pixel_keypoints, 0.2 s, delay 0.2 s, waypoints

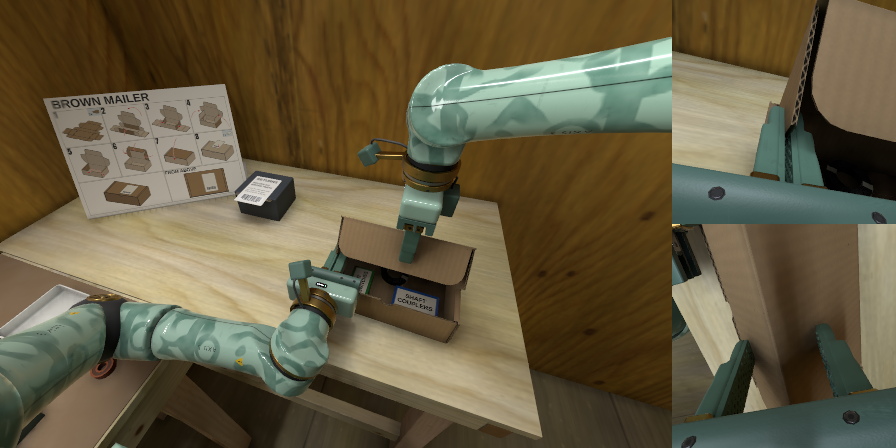R 119 29 435, 0 73 69, 33 -65 69, 51. L 12 49 508, 32 -60 73, 95 21 -25, 2. Base. Head 16 42. Camera 480, 0 -74 -67

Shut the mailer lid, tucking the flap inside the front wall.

R588436509570549514575506504 L483613500510539505502536502 B500500500
